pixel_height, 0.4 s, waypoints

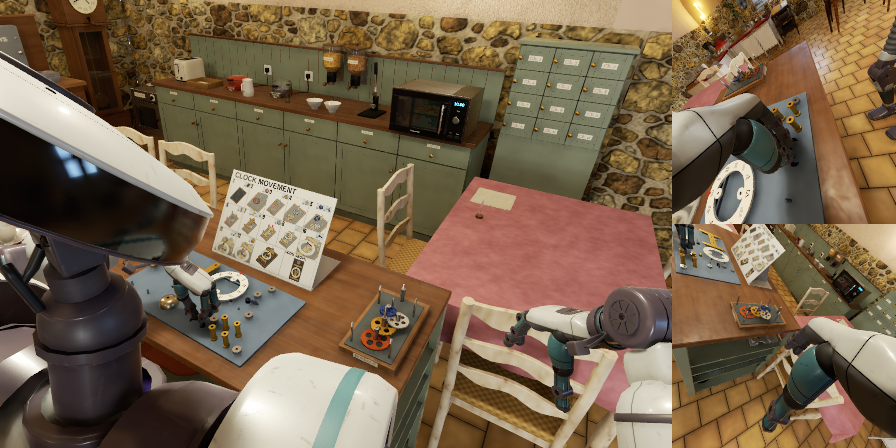R 385 587 511, 0 100 -1, -21 1 98, 119, tips 21 -14 152, 30 130 154, 6 130 155. L -344 782 837, 0 100 0, -98 0 21, 3, tips 21 -45 153, 33 -69 154, 9 -68 154. Base. Camera 837, 2 50 86, 100 -3 0

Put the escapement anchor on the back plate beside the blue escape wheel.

R535366251t500500500i500500500 L198311062500500500497t500496499i500503499m500500499 B500500500
